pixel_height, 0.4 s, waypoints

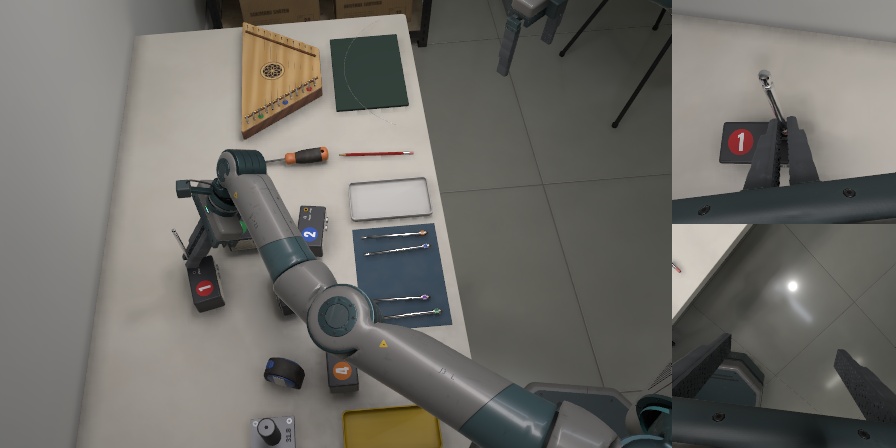R 363 914 946, 0 100 0, 77 0 64, 128. L -334 1050 543, -52 82 -24, -42 0 91, 9. Camera 1126, -4 86 51, 100 4 0

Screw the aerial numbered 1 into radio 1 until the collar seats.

R525052213 L191259071500525500491
